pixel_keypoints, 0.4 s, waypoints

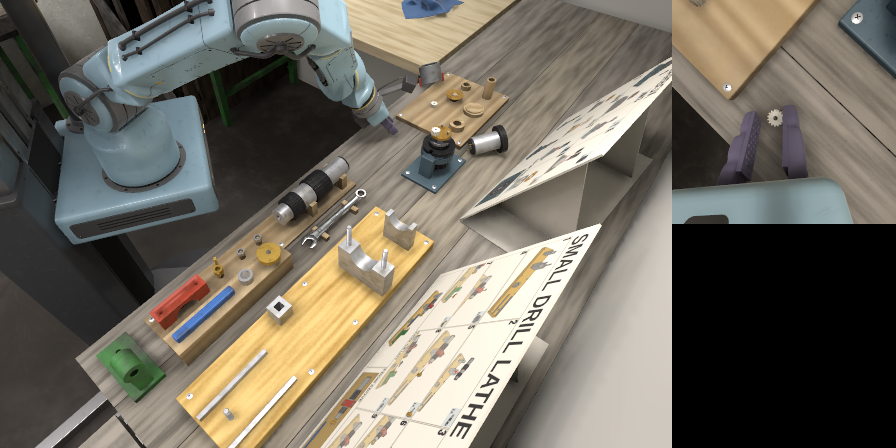R 124 -215 954, 60 38 70, 23 76 -61, 24. Base. Camera 636, -2 -62 -78

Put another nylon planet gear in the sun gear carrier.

R525311504552348504558366504 B500500500
